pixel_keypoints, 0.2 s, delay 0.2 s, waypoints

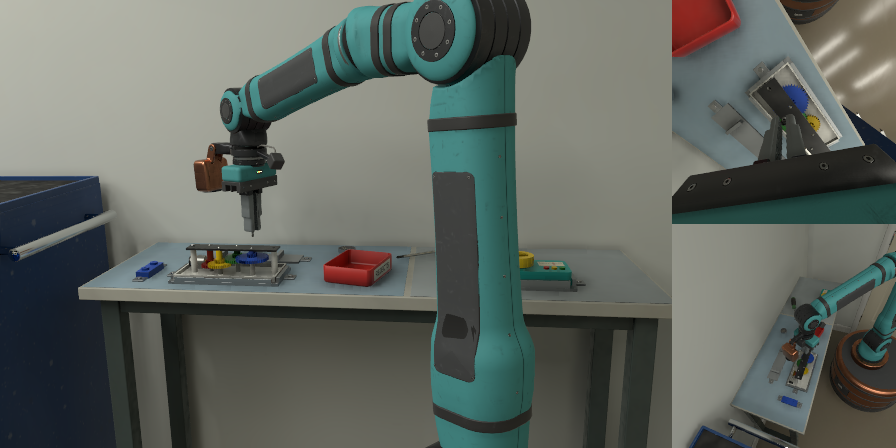R -165 1 1246, 2 98 22, -55 19 -81, 8. Camera 379, -2 -98 -22

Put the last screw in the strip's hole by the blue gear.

R434418493439508491433511495
